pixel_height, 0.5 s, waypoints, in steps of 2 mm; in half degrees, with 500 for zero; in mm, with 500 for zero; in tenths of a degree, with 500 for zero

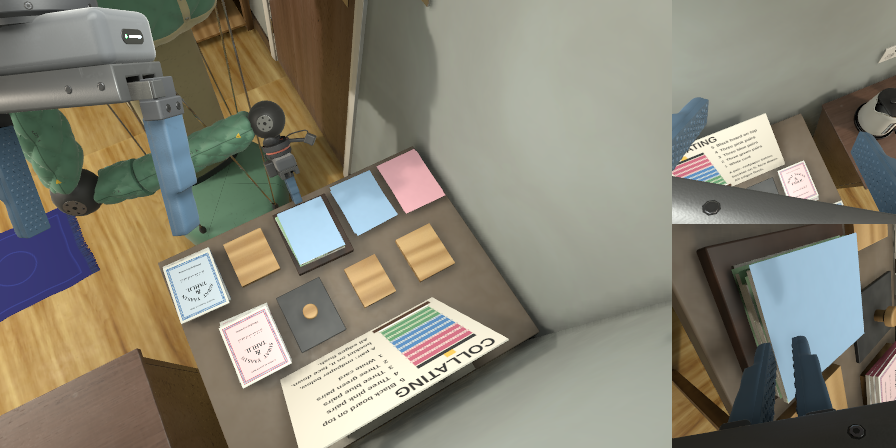R -85 991 475, 31 71 -63, 31 -70 -64, 14. L -154 269 114, 11 69 -72, -97 21 6, 110. Base. Camera 1859, 2 93 38, 100 -2 0

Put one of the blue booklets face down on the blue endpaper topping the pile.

R294188456491500496500 L102215795500500500500 B500500500
